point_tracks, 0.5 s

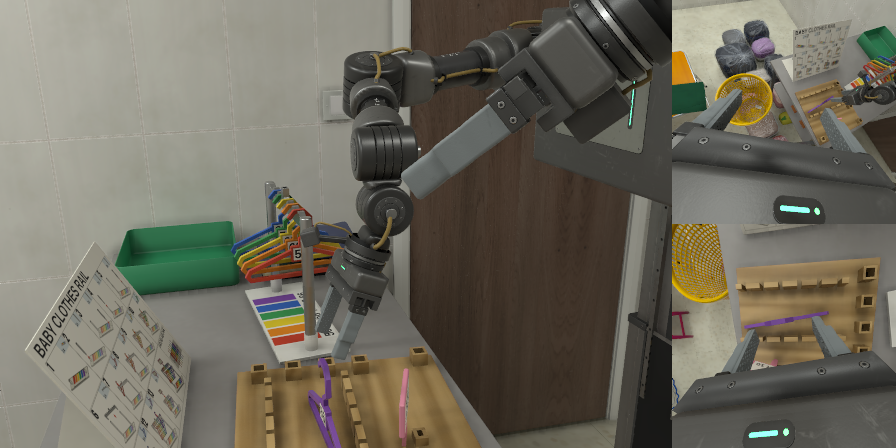R -6 167 944, -36 92 16, -30 -28 91, 74. L 82 -48 456, -67 53 51, 42 -29 86, 110. Base. Camera 1472, -3 -95 -30
0: (360.4, 262.4, 0.924)
1: (340.8, 350.9, 0.901)
2: (321.8, 322.7, 0.987)
10: (597.7, 42.3, 0.395)
11: (471.0, 140.2, 0.512)
12: (421.5, 176.9, 0.400)
base: (0.000, 0.000, 0.000)

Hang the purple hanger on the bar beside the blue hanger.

0: (363.9, 268.8, 0.915)
1: (342.4, 357.9, 0.893)
2: (325.5, 328.6, 0.980)
10: (596.9, 41.2, 0.395)
11: (470.5, 139.3, 0.513)
12: (421.0, 175.5, 0.401)
